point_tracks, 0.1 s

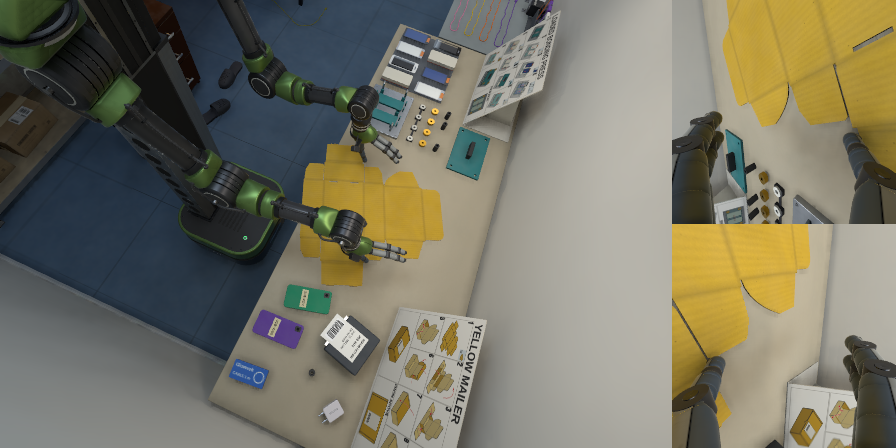R 144 105 1006, 73 37 58, 66 -17 -73, 126, tips 0 -75 146, 12 73 147, -12 73 147. L 154 -231 1144, 54 60 59, -68 -11 73, 126, tips 0 75 145, 12 -74 147, -12 -74 147. Base. Camera 1887, 8 -36 -93
0: (354.6, 243.9, 0.937)
1: (364.2, 258.8, 1.060)
2: (400.6, 254.6, 0.953)
3: (0.000, -0.075, 0.146)
4: (0.012, 0.073, 0.147)
5: (-0.012, 0.073, 0.147)
10: (362.2, 131.2, 1.073)
11: (363.5, 158.1, 1.197)
12: (395.7, 156.6, 1.091)
13: (0.000, 0.075, 0.145)
14: (0.012, -0.074, 0.147)
15: (-0.012, -0.074, 0.147)
base: (0.000, 0.000, 0.000)

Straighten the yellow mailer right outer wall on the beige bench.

0: (344.2, 242.0, 0.936)
1: (353.3, 257.5, 1.060)
2: (389.4, 255.1, 0.955)
3: (0.000, -0.078, 0.144)
10: (362.1, 130.5, 1.075)
11: (363.5, 157.7, 1.199)
12: (394.8, 157.0, 1.090)
13: (0.000, 0.076, 0.144)
